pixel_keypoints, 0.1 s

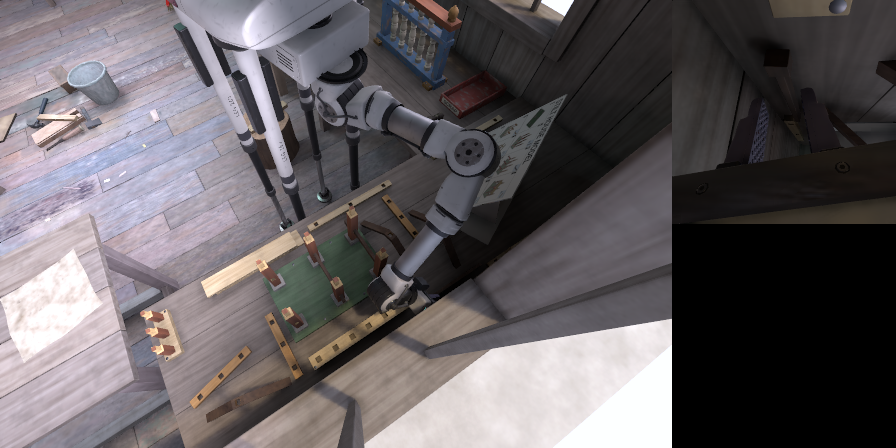R 271 198 891, 70 14 69, -49 -61 62, 31. Base. Camera 956, -6 -43 -90

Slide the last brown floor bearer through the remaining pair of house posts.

R569604509598613509586594508 B500500500
